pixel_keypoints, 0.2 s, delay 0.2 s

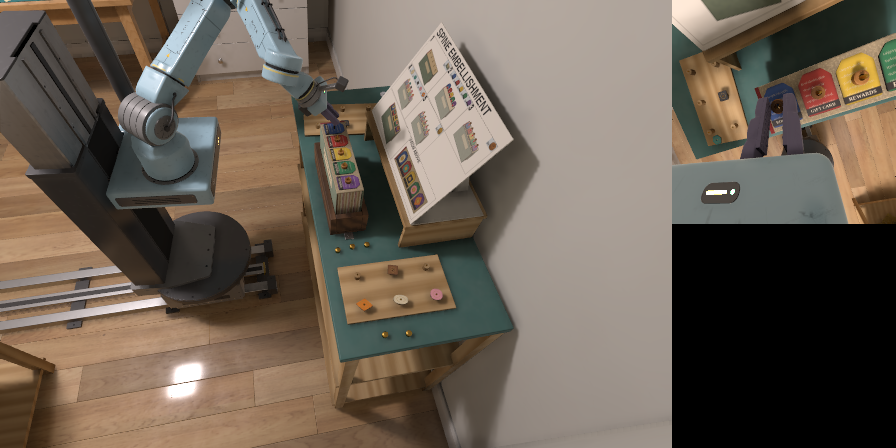R -4 -275 988, 62 43 66, 1 83 -56, 15. Base. Camera 1670, 4 -55 -83

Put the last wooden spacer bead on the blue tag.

R467306515496345512496355517 B500500500
